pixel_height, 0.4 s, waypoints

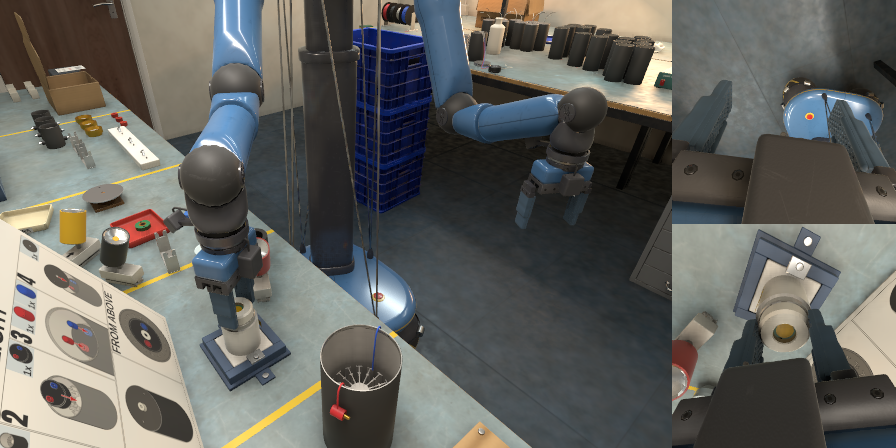R -154 461 461, 0 100 0, -28 -1 -96, 45. L 421 466 709, 0 100 0, -99 0 -13, 94. Base. Camera 560, 0 56 83, 100 1 0

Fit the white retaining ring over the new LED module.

R237315080500500500491 L545218094500500500500 B500500500
